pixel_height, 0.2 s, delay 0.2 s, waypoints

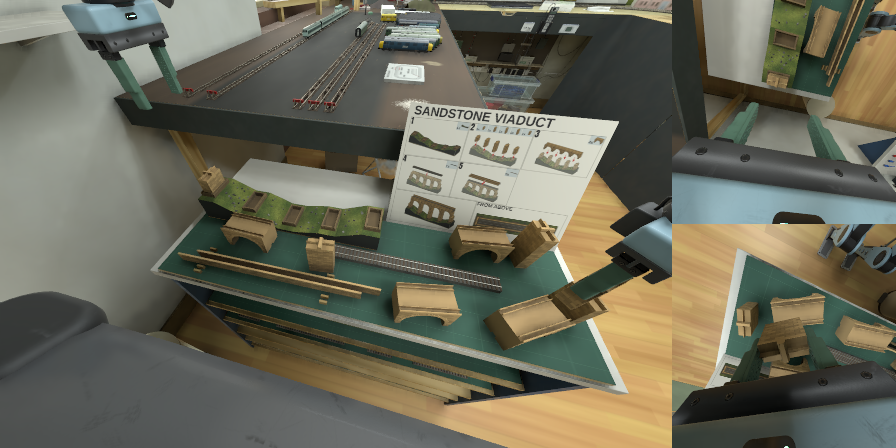R 378 296 149, 0 100 -1, -93 0 -37, 56. L -328 154 456, -1 100 0, -25 0 -97, 70. Base. Head 14 49. Camera 474, 0 75 66, 100 0 0

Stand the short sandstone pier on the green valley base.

R514247170501465501490 L158093320500501499500
